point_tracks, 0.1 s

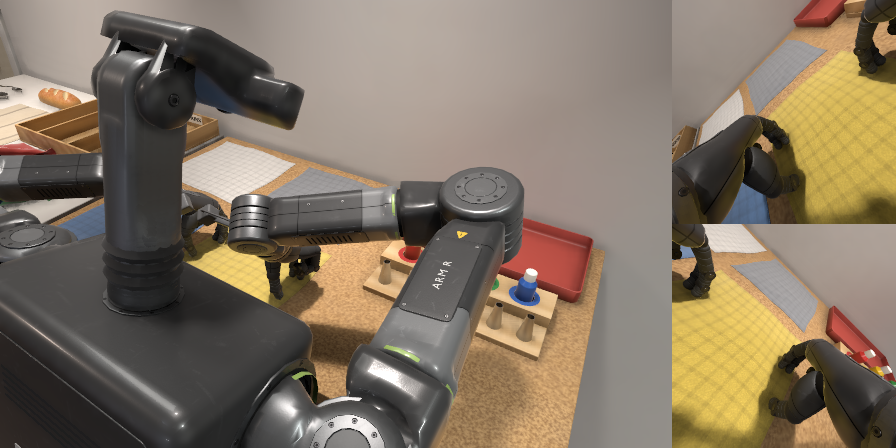R -87 105 846, -3 82 57, 44 -50 75, 46, tips 15 16 124, 24 78 126, 6 78 125, -10 40 66, -21 39 60. L -260 39 934, -3 82 57, -62 43 -65, 47, tips 14 -16 125, 23 -77 125, 6 -78 125, -10 -40 66, -21 -39 60. Base. Camera 1380, 3 -83 -56
0: (284.7, 227.0, 0.777)
1: (277.2, 292.3, 0.821)
2: (296.2, 270.5, 0.870)
3: (0.015, 0.016, 0.124)
4: (0.024, 0.078, 0.126)
5: (0.006, 0.078, 0.125)
6: (-0.010, 0.040, 0.066)
7: (-0.021, 0.039, 0.060)
10: (196.5, 190.7, 0.866)
11: (191.2, 250.2, 0.912)
12: (218.1, 234.9, 0.956)
13: (0.014, -0.016, 0.125)
14: (0.023, -0.077, 0.125)
15: (0.006, -0.078, 0.125)
16: (-0.010, -0.040, 0.066)
17: (-0.021, -0.039, 0.060)
base: (0.000, 0.000, 0.000)

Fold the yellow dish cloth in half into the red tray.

0: (284.7, 227.9, 0.779)
1: (277.2, 293.0, 0.822)
2: (296.3, 271.3, 0.872)
3: (0.014, 0.016, 0.124)
10: (196.9, 192.2, 0.867)
11: (191.5, 251.7, 0.913)
12: (218.6, 236.2, 0.957)
13: (0.016, -0.015, 0.125)
14: (0.023, -0.078, 0.125)
17: (-0.021, -0.040, 0.059)
